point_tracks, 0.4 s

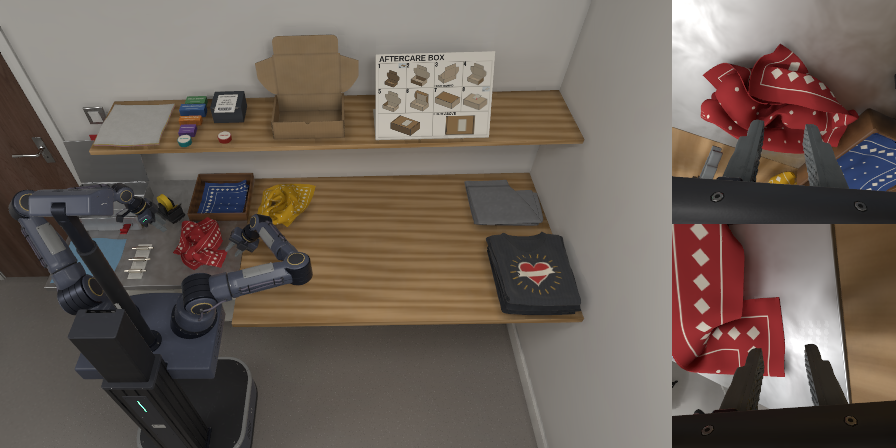R -429 112 2050, -62 51 60, 78 50 39, 34. L -704 6 2005, 43 54 73, -34 -65 68, 33. Base. Camera 2449, -3 -66 -75
0: (246.5, 235.6, 1.979)
1: (226.0, 246.8, 2.040)
2: (237.2, 253.0, 2.061)
10: (140.6, 207.8, 1.918)
11: (161.0, 220.1, 2.023)
12: (162.3, 228.7, 1.987)
base: (0.000, 0.000, 0.000)

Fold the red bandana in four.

10: (148.5, 207.2, 1.923)
11: (163.0, 221.0, 2.032)
12: (167.6, 228.3, 2.000)
